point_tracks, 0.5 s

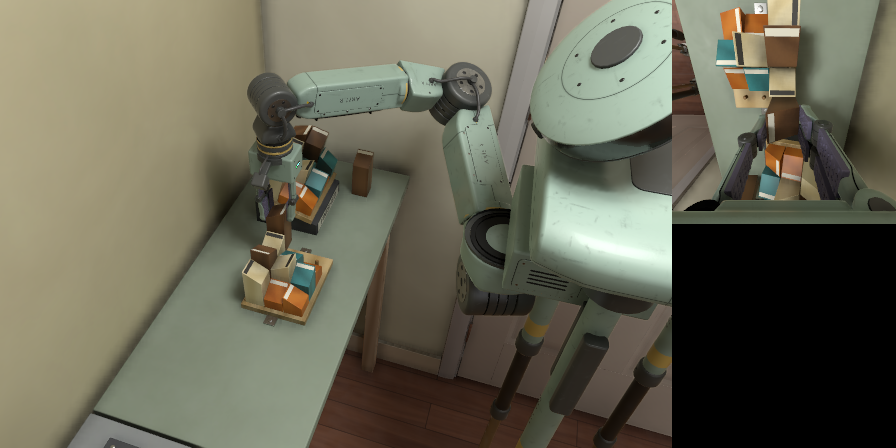R -111 -29 1176, -2 72 70, -95 -23 21, 36. Base. Camera 932, 2 -72 -69
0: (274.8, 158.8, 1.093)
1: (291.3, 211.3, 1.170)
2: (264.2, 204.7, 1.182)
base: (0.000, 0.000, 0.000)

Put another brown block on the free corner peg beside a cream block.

0: (276.7, 173.6, 1.112)
1: (284.3, 222.2, 1.193)
2: (274.5, 219.8, 1.197)
